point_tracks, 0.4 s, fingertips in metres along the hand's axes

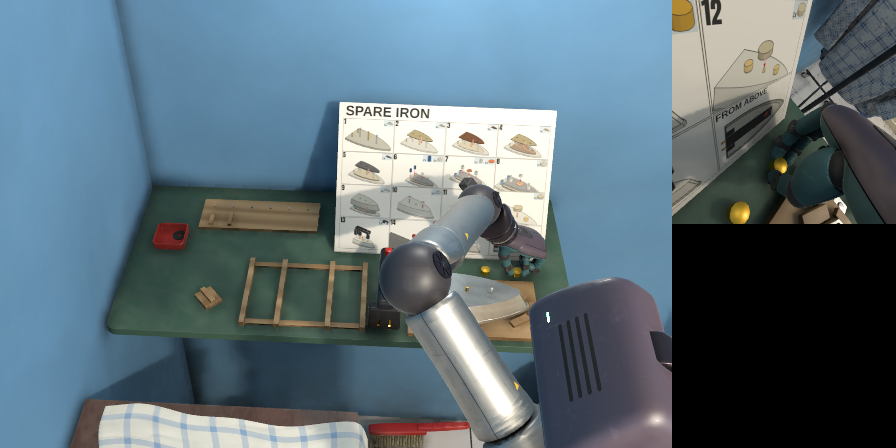R 356 89 1608, 0 74 67, 96 -20 21, 10, tips 15 34 124, 24 58 125, 6 59 125, -10 40 61, -21 39 55. Base. Camera 2014, 0 -74 -67
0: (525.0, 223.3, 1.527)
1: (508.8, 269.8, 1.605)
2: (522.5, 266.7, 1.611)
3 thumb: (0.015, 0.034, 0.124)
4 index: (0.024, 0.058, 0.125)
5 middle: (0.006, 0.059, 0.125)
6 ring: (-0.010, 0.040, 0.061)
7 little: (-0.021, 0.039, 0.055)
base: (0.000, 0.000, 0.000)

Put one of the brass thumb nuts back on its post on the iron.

0: (526.7, 215.1, 1.514)
1: (512.6, 261.9, 1.592)
2: (521.9, 259.8, 1.597)
3 thumb: (0.016, 0.044, 0.120)
4 index: (0.023, 0.053, 0.123)
5 middle: (0.006, 0.053, 0.123)
6 ring: (-0.010, 0.041, 0.057)
7 little: (-0.021, 0.040, 0.052)
